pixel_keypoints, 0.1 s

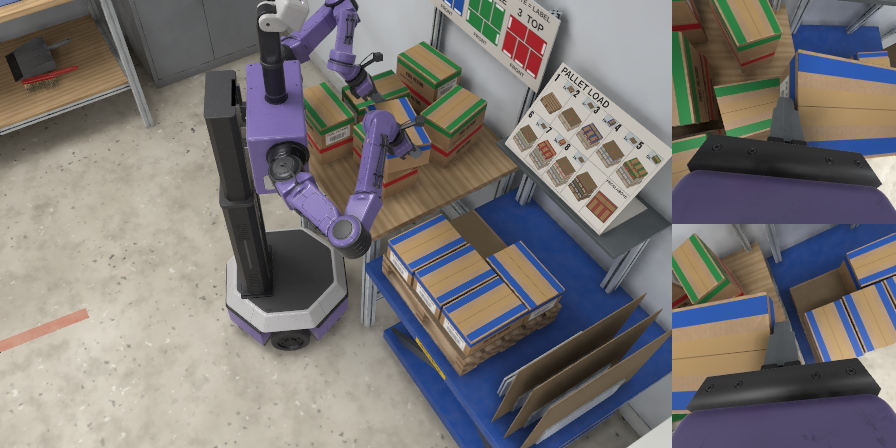R 238 -211 1837, 58 28 76, 33 78 -53, 0. L 149 -383 1970, 64 49 59, 15 68 -72, 0. Base. Camera 1705, -2 -60 -80

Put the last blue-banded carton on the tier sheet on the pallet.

R557367500575384501579394499 L522283498547322494545315498 B499500497
